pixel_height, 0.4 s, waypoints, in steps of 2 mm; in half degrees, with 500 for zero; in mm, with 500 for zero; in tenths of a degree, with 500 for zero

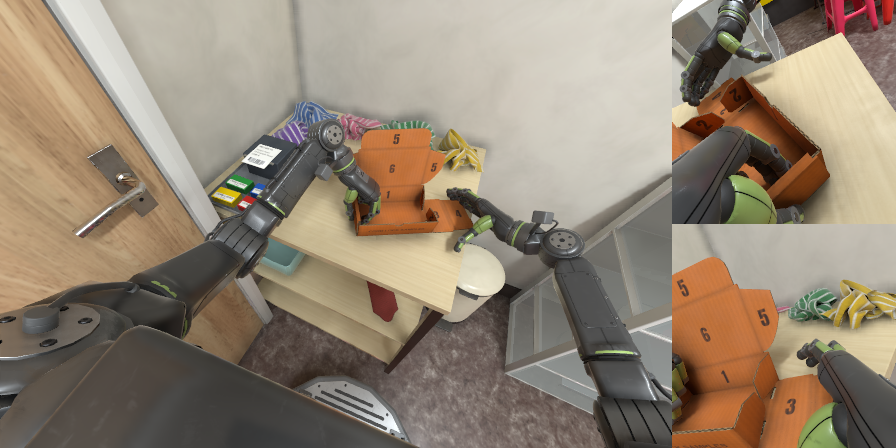R 281 501 414, -85 50 17, 12 -12 98, 96, tips 15 -36 107, 21 129 107, 4 130 108, -13 131 105, -30 123 85. L 58 514 433, -10 98 -14, -98 -7 20, 16, tips 16 -30 125, 24 -61 126, 6 -61 125, -10 -40 65, -21 -39 58. Base. Camera 1334, 0 78 62, 100 0 0

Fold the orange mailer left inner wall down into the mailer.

R441219414501500500500t500500500i500500500m500500500r500500500l499502497 L358216410500500500498t499499500i500501500m500500501r500500500l500500499 B500500500
